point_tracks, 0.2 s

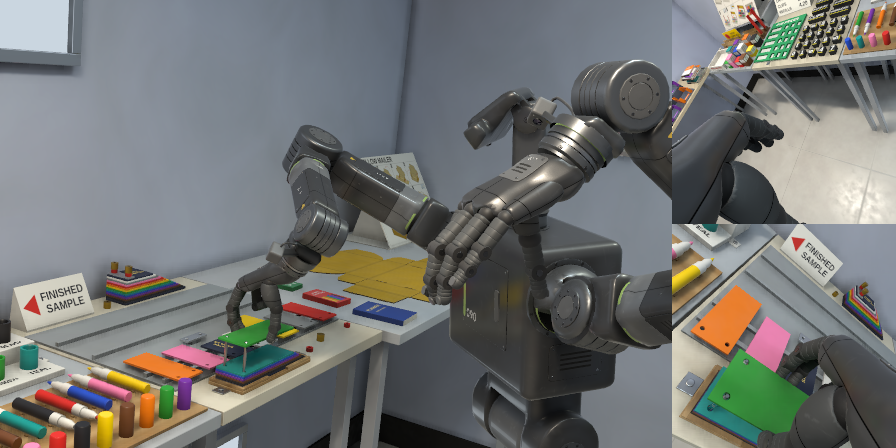R -141 184 1448, -10 98 19, -86 -18 48, 53, tips 15 12 125, 24 81 125, 6 81 125, -10 43 56, -22 42 50. L 149 62 819, -10 98 19, 95 3 32, 96, tips 15 12 123, 21 -106 124, 4 -106 125, -13 -107 122, -28 -104 102. Base. Camera 556, 10 -98 -19
0: (259.1, 262.4, 1.425)
1: (270.9, 334.7, 1.430)
2: (236.4, 324.5, 1.465)
3: (0.015, 0.012, 0.125)
4: (0.024, 0.081, 0.125)
5: (0.006, 0.081, 0.125)
6: (-0.010, 0.043, 0.056)
7: (-0.022, 0.042, 0.050)
10: (503.4, 164.9, 0.796)
11: (538.3, 286.6, 0.838)
12: (432.9, 285.9, 0.801)
13: (0.015, 0.012, 0.123)
14: (0.021, -0.106, 0.124)
15: (0.004, -0.106, 0.125)
16: (-0.013, -0.107, 0.122)
17: (-0.028, -0.104, 0.102)
base: (0.000, 0.000, 0.000)

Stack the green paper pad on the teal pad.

0: (258.9, 269.5, 1.428)
1: (267.1, 340.6, 1.437)
2: (239.8, 332.3, 1.465)
3: (0.016, 0.026, 0.123)
4: (0.024, 0.074, 0.125)
5: (0.006, 0.075, 0.124)
6: (-0.011, 0.042, 0.056)
7: (-0.021, 0.041, 0.051)
10: (503.5, 164.9, 0.796)
11: (538.3, 286.7, 0.838)
12: (433.0, 285.9, 0.801)
